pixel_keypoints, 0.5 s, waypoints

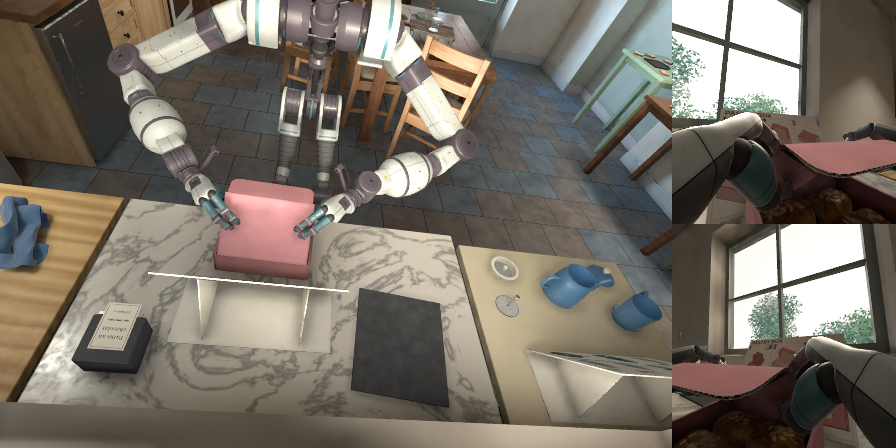R -294 -13 984, 62 73 29, 16 25 -96, 17, tips 21 43 150, 30 79 152, 6 82 153. L -101 11 1005, -83 54 13, 0 -24 97, 21, tips 21 -40 150, 29 -80 153, 6 -83 153. Base. Camera 917, 17 -64 -75

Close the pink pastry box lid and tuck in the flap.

R360449496391489521391499489t500482503i500514502m500511502 L504477499472505522467513494t501517503i501491502m500489502 B500500500
